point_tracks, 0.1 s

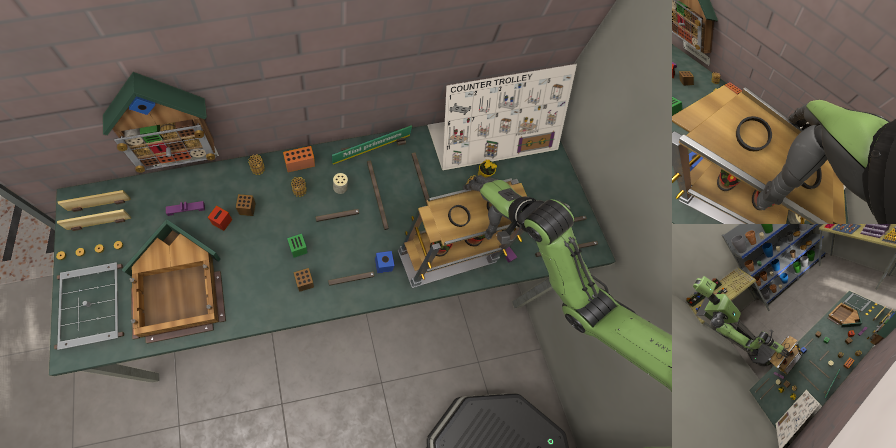R 343 -32 1087, -11 32 94, -32 -91 27, 96, tips 18 -17 121, 21 111 121, 4 109 125, -12 109 122. Base. Camera 1381, -1 -38 -92
0: (500.7, 190.2, 0.974)
1: (488.0, 231.7, 1.071)
2: (468.2, 188.2, 1.103)
3: (0.018, -0.017, 0.121)
4: (0.021, 0.111, 0.121)
5: (0.004, 0.109, 0.125)
6: (-0.012, 0.109, 0.122)
base: (0.000, 0.000, 0.000)

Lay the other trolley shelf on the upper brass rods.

0: (500.2, 191.2, 0.979)
1: (487.1, 232.5, 1.076)
2: (467.8, 189.0, 1.108)
3: (0.015, 0.018, 0.125)
4: (0.020, 0.084, 0.127)
5: (0.005, 0.091, 0.126)
6: (-0.012, 0.101, 0.124)
